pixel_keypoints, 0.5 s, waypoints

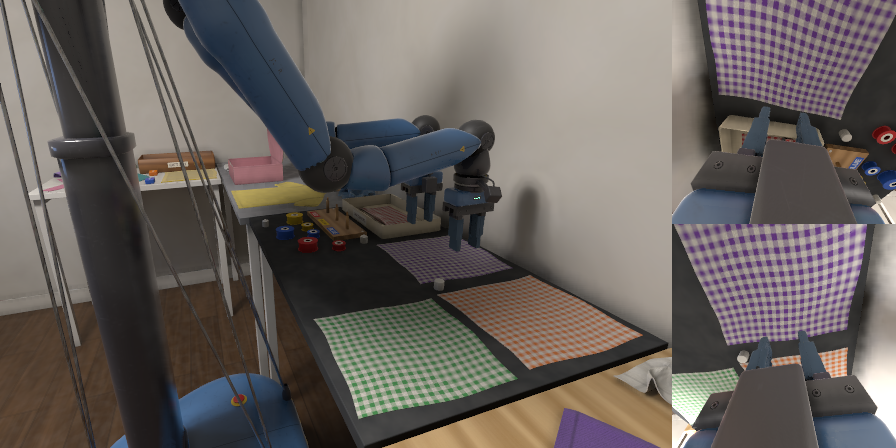R 282 41 839, 2 94 33, 94 -13 31, 40. L 222 -18 1014, 2 94 33, -94 13 -31, 40. Base. Camera 1151, -1 -95 -32

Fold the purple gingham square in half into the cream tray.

R633486512616566511638560511 L587455510573522509593517509 B500500500
